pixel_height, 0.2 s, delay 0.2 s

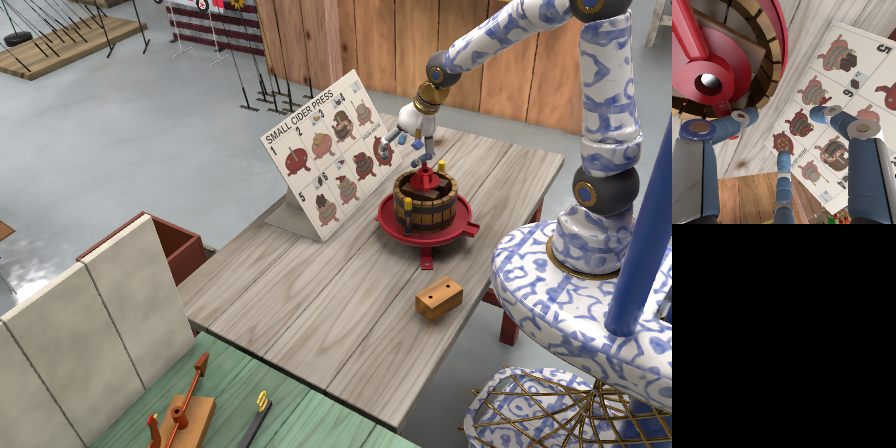R 100 716 1156, -33 91 25, -73 -41 54, 67, tips 0 -41 146, 36 20 147, -36 21 147. Base. Camera 914, -5 62 78, 100 8 0

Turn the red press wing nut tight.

R430157197501500500501t500500500i500500500m500500500 B500500500
